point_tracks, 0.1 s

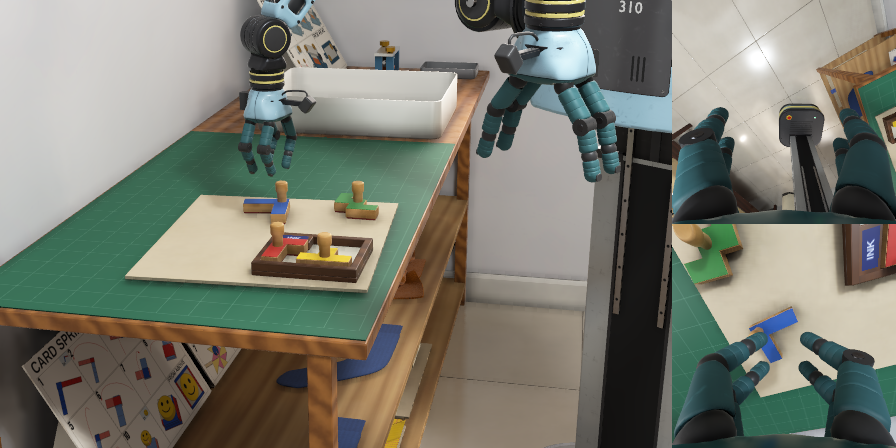R -116 -106 1784, 1 94 33, -46 30 -84, 33, tips 19 -25 131, 19 25 130, -19 25 131, -19 -25 131. L 222 -75 1079, 2 94 35, -72 -23 65, 112, tips 19 66 131, 19 -66 131, -19 -66 131, -19 66 131. Base. Camera 624, -1 -94 -34
0: (266.4, 94.6, 1.745)
1: (276.2, 158.7, 1.807)
2: (260.6, 166.2, 1.762)
3: (0.019, -0.025, 0.131)
4: (0.019, 0.025, 0.130)
5: (-0.019, 0.025, 0.131)
6: (-0.019, -0.025, 0.131)
10: (552.1, 38.5, 1.037)
11: (494.3, 141.2, 1.122)
12: (601.1, 164.2, 1.035)
13: (0.019, 0.066, 0.131)
14: (0.019, -0.066, 0.131)
15: (-0.019, -0.066, 0.131)
16: (-0.019, 0.066, 0.131)
base: (0.000, 0.000, 0.000)

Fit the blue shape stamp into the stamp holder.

0: (267.8, 93.4, 1.787)
1: (277.4, 155.5, 1.850)
2: (262.4, 163.2, 1.806)
3: (0.019, -0.024, 0.131)
6: (-0.019, -0.024, 0.131)
10: (552.1, 38.4, 1.037)
11: (494.2, 141.2, 1.122)
12: (601.1, 164.2, 1.035)
